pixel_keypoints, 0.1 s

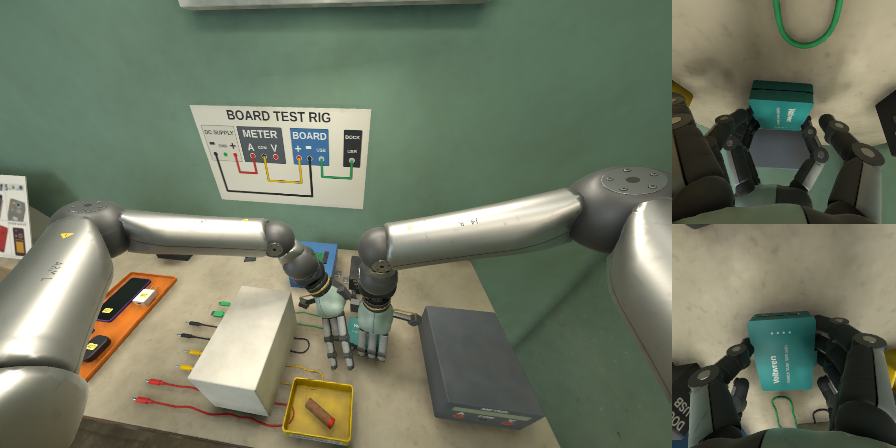R 98 285 571, 7 80 59, -26 59 -77, 63, tips 0 -42 144, 23 39 146, 0 39 146, -23 39 147. L 48 261 576, 55 76 35, 29 -56 77, 84, tips 0 51 145, 23 -103 129, 0 -50 147, -23 -103 129. Base. Camera 593, 0 -80 -59

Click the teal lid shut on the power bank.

R539626505539648495535687515t500549479i500470493m500471493r500470493 L492604500522622505513681494t500500500i500500500m500500500r500500500 B500500500
